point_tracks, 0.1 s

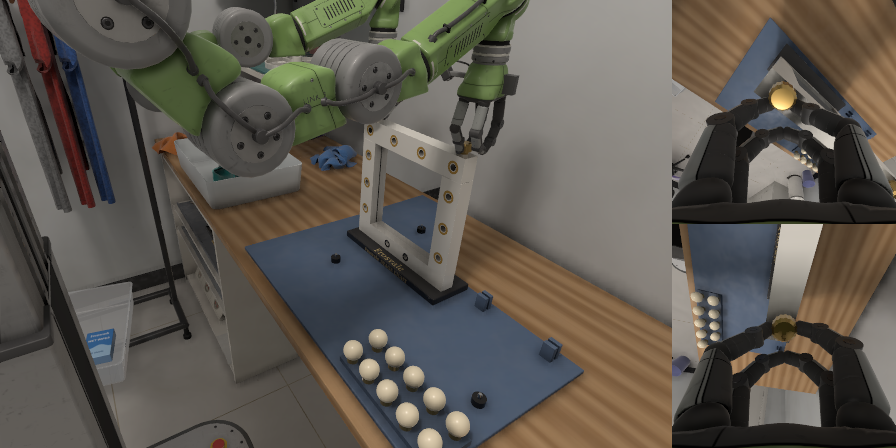R 256 -143 776, -1 87 50, 69 -36 63, 19, tips 18 -17 145, 18 18 145, -18 4 141, -18 -5 141. L 94 -249 960, -3 87 49, 95 17 -26, 13, tips 18 12 144, 18 -17 145, -18 -5 141, -18 5 141. Base. Camera 1391, 2 -87 -50
0: (485.0, 79.1, 0.716)
1: (467.5, 148.7, 0.763)
2: (477.8, 143.6, 0.788)
3: (0.018, -0.017, 0.145)
4: (0.018, 0.018, 0.145)
5: (-0.018, 0.004, 0.141)
6: (-0.018, -0.005, 0.141)
10: (380.1, 59.3, 0.902)
11: (383.0, 115.6, 0.956)
12: (368.9, 114.1, 0.964)
13: (0.018, 0.012, 0.144)
14: (0.018, -0.017, 0.145)
15: (-0.018, -0.005, 0.141)
16: (-0.018, 0.005, 0.141)
base: (0.000, 0.000, 0.000)

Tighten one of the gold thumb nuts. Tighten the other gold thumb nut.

0: (485.2, 79.1, 0.716)
1: (467.8, 148.6, 0.764)
2: (477.6, 143.8, 0.788)
3: (0.018, -0.018, 0.145)
4: (0.018, 0.019, 0.146)
5: (-0.018, 0.006, 0.141)
6: (-0.018, -0.007, 0.141)
10: (380.4, 59.1, 0.903)
11: (383.0, 115.3, 0.958)
12: (369.8, 113.8, 0.966)
13: (0.019, 0.013, 0.144)
14: (0.018, -0.017, 0.146)
15: (-0.018, -0.006, 0.141)
16: (-0.018, 0.006, 0.141)
